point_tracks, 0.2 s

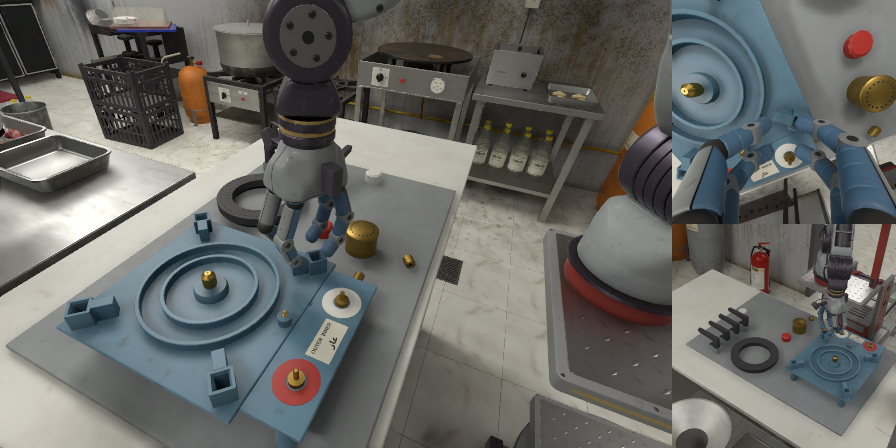R -38 29 463, -5 81 59, 76 -35 55, 25, tips 18 -20 147, 18 21 147, -18 20 147, -18 -20 147. Base. Camera 417, 4 -80 -59
0: (306.2, 162.2, 0.393)
1: (291.7, 251.8, 0.451)
2: (319.4, 238.6, 0.476)
3: (0.018, -0.020, 0.147)
4: (0.018, 0.021, 0.147)
5: (-0.018, 0.020, 0.147)
6: (-0.018, -0.020, 0.147)
base: (0.000, 0.000, 0.000)

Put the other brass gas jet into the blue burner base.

0: (355.3, 163.2, 0.417)
1: (333.9, 246.5, 0.478)
2: (361.4, 237.0, 0.498)
4: (0.018, 0.021, 0.146)
